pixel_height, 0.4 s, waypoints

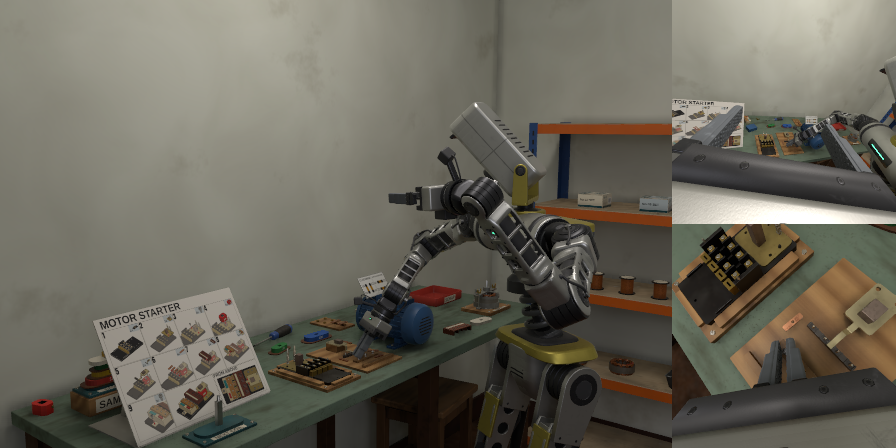R 63 685 2053, -53 83 -18, -32 -1 95, 8. L 171 159 1506, -47 7 88, 88 -3 47, 110. Base. Camera 717, 0 14 99, 100 0 0

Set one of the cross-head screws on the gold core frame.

R350342066500493500497 L417195558 B500500500
